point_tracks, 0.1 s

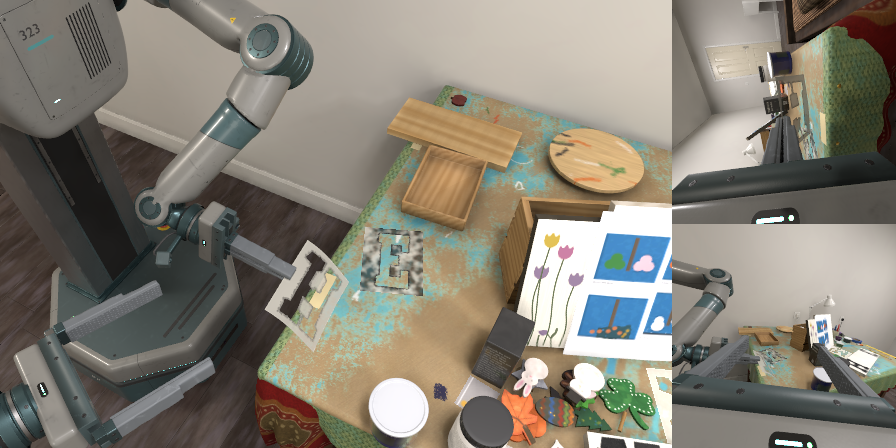R -199 130 651, 78 -43 45, 62 60 -51, 128. L -86 85 916, 89 45 -8, -21 55 81, 2. Camera 1607, 1 -64 -77
0: (78.0, 382.5, 0.597)
1: (148.5, 288.4, 0.689)
2: (204.4, 371.8, 0.614)
10: (226.4, 240.3, 0.926)
11: (285.3, 274.5, 0.925)
12: (286.9, 268.6, 0.907)

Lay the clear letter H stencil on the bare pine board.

0: (77.9, 382.6, 0.596)
1: (148.5, 288.6, 0.689)
2: (204.3, 372.0, 0.614)
10: (230.0, 228.2, 0.900)
11: (292.0, 260.5, 0.895)
12: (293.3, 254.3, 0.879)
